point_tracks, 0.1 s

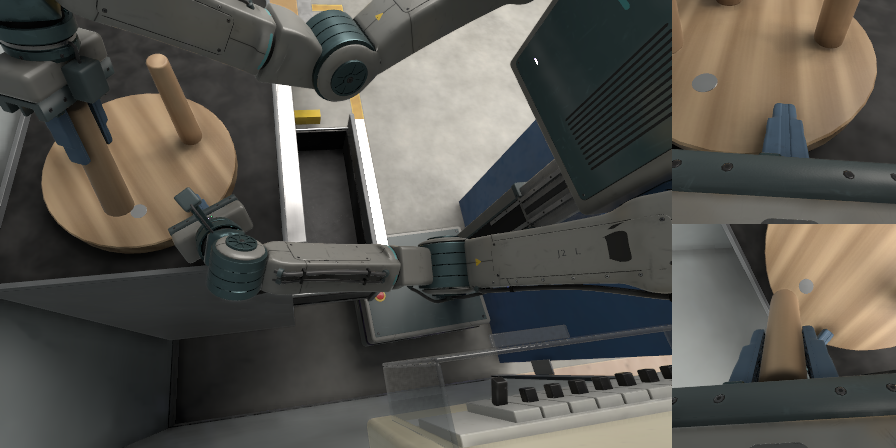R -313 -102 436, -17 63 76, 19 -74 65, 34. L -245 -37 601, -55 -45 70, 81 -50 30, 0. Camera 1251, 10 -39 -91
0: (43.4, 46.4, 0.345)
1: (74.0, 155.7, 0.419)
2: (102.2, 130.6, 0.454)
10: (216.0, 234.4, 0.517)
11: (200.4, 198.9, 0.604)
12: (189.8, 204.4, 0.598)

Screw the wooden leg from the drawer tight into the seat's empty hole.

0: (18.3, 75.9, 0.336)
1: (80.0, 160.7, 0.436)
2: (84.8, 148.3, 0.446)
10: (216.0, 234.9, 0.520)
11: (201.1, 199.9, 0.608)
12: (190.3, 205.5, 0.602)
